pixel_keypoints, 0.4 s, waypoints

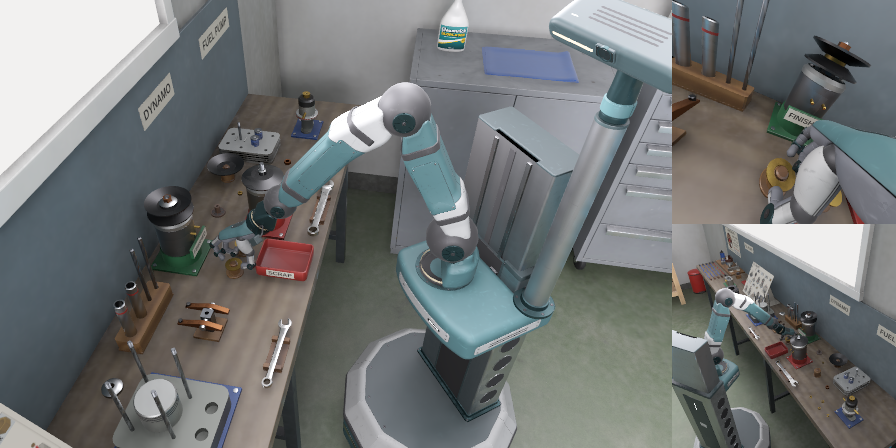R -254 102 1291, -11 87 49, -90 -30 33, 30, tips 16 16 107, 16 79 107, 6 44 75. Base. Camera 986, 1 -73 -68

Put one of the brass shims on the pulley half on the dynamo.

R398499503404566504390558502t500503499i500495500m500500500 B500500500
